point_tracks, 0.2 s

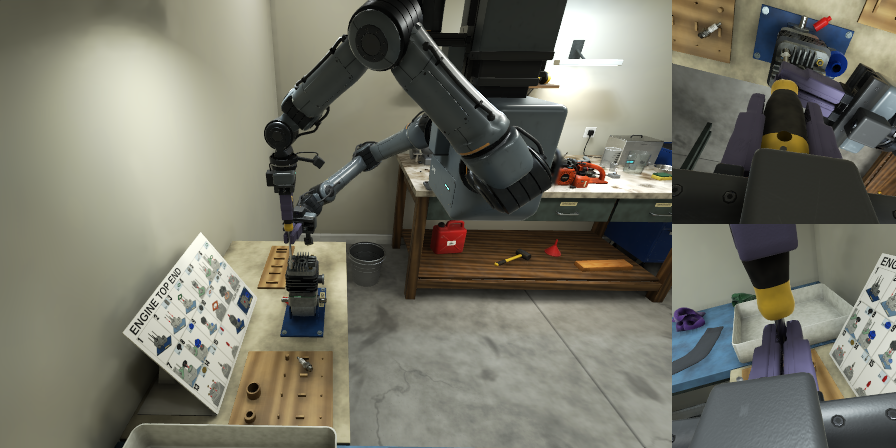R -129 38 933, -19 45 -87, -98 -9 17, 6. L -129 -32 894, 0 89 45, -6 -45 89, 32. Base. Camera 772, 0 -89 -46
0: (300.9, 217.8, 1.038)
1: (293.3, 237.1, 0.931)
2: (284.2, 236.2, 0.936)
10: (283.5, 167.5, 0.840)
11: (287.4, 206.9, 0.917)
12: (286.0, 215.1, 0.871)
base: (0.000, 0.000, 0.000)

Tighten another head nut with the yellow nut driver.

0: (301.0, 217.9, 1.038)
1: (293.7, 237.2, 0.931)
2: (284.3, 236.3, 0.935)
10: (283.6, 167.5, 0.839)
11: (287.4, 205.8, 0.923)
12: (285.7, 216.0, 0.866)
